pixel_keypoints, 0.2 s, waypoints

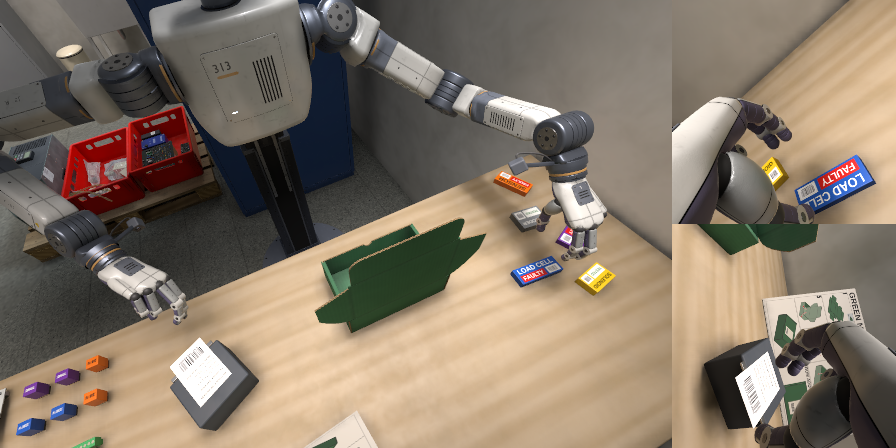R -344 183 629, 20 92 35, 93 -7 -35, 57, tips 15 11 124, 24 82 125, 7 83 125, -10 40 66, -21 39 59. L 464 34 659, 12 65 75, -31 -70 65, 64, tips 15 -7 124, 24 -86 125, 7 -86 125, -10 -40 66, -22 -39 59. Base. Camera 726, -11 -60 -79

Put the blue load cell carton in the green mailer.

R304556498314633500345635497t500499500i499500499m500500500r500500499l500500499 L733492580696524566724566571t500500500i500500500m500500500r500500500l500500500 B500500500
